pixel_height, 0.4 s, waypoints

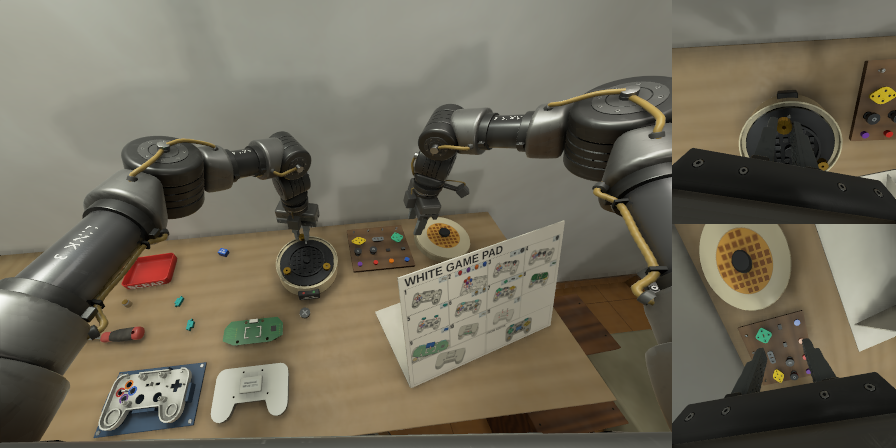R 214 544 471, 0 100 0, 7 0 -100, 50. L -114 602 478, 1 100 -1, 98 -1 -17, 19. Base. Camera 700, -1 76 65, 100 2 0

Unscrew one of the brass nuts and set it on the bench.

R414222156500500500500 L289235102500584499481 B500500500
